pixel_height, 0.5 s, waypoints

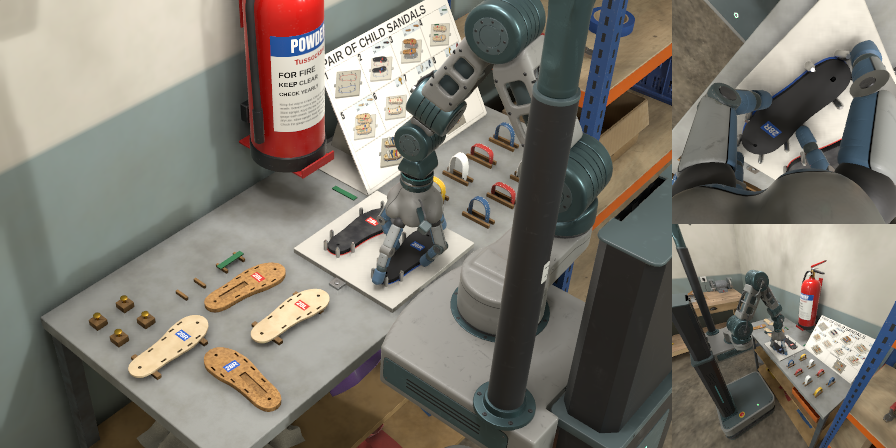R 145 1231 1423, -1 100 -1, -78 -1 63, 50, tips 0 -33 157, 102 0 153, 0 36 158, -102 0 153. Base. Camera 1263, 0 63 77, 100 0 0

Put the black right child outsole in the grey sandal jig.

R410249032500500500516t500491500i514500491m500507500r484500490 B500500500
